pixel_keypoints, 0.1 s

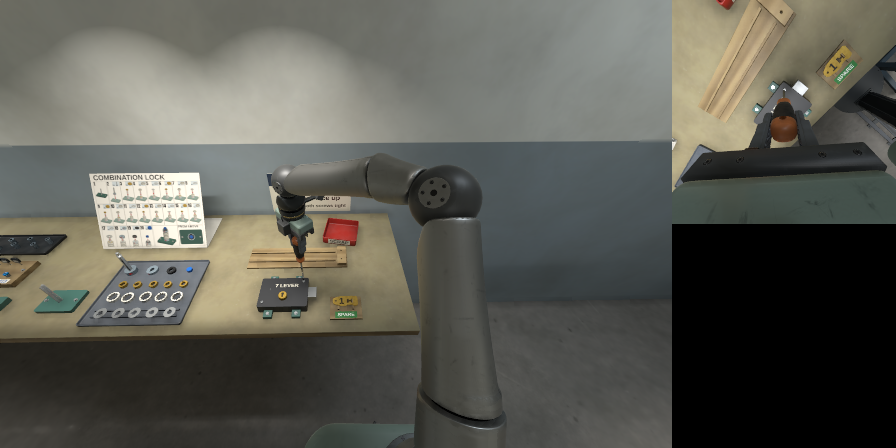R -113 63 747, 1 75 67, 70 47 -54, 31. Camera 749, 0 -76 -65

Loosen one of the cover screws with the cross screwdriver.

R456483501460523502463537498
